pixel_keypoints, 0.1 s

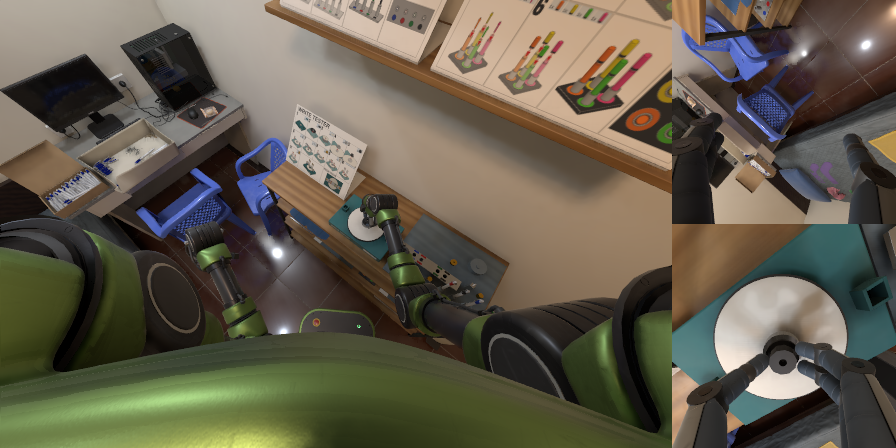R 143 -19 1002, 1 47 88, 37 82 -44, 29, tips 0 -25 146, 12 21 146, -12 22 146. L -435 97 806, -35 -4 94, -13 99 0, 126, tips 0 75 145, 12 -74 147, -12 -74 147. Base. Camera 981, 0 -44 -90

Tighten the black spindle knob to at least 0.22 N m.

R534470500527484503534500497t500493500i500507501m500506500 L373548500i500500500m500500500 B500500500
